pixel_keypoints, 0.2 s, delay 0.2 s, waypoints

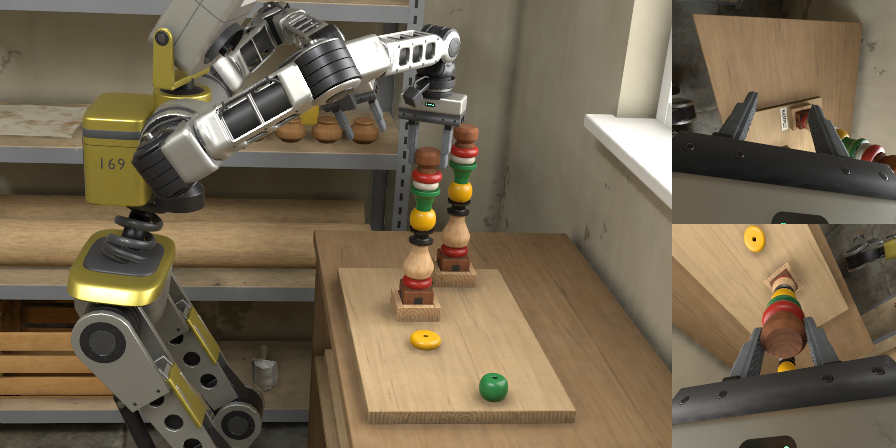R 166 -117 1890, -5 93 38, -95 -16 27, 46. L 60 -196 2161, 37 74 56, 92 -21 -33, 60. Base. Camera 921, 5 -93 -37

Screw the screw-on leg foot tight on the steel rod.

R596305500612406499569397501 L507285500 B500500500
